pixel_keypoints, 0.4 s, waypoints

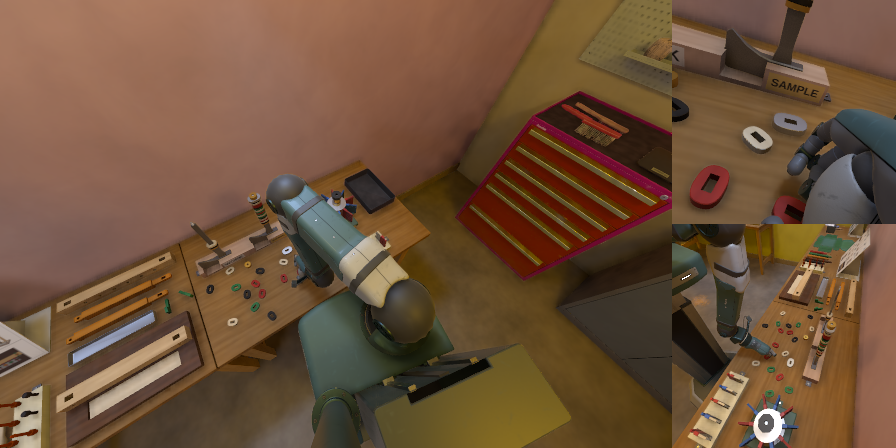R -167 205 997, -39 58 72, -26 -81 52, 26, tips 16 19 106, 17 75 108, 6 43 74. Base. Camera 978, 0 -54 -84

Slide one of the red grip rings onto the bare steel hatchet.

R472552503465582500463563506t500499500i500501500m500500500 B500500500
